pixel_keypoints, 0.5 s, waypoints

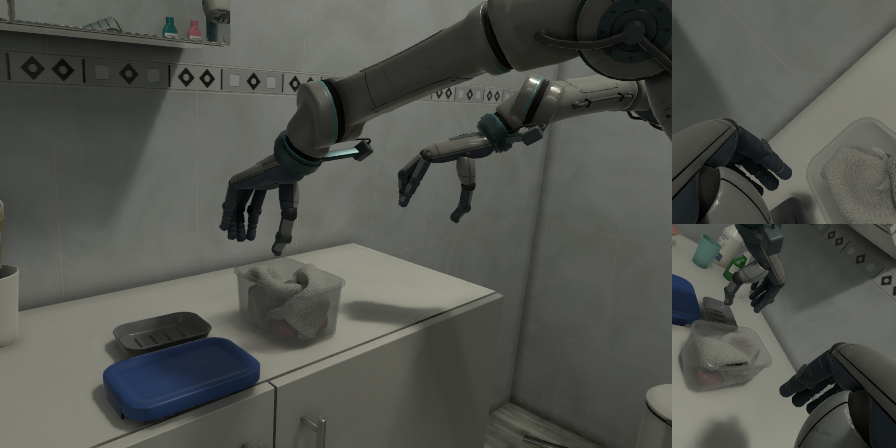R 149 -28 869, -26 93 26, -96 -28 4, 70, tips 15 5 122, 21 90 123, 4 90 123, -13 91 120, -28 91 104. L -105 21 786, -17 96 21, 72 26 -64, 52, tips 15 -14 122, 21 -81 123, 4 -81 123, -13 -82 119, -28 -83 106. Camera 1167, 6 -97 -24

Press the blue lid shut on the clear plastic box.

R616362500618483500566461500t500500500i500500500m500500500r500500500l500500500 L380481323382644304352612330t500501500i500500500m500500499r500500500l500500500
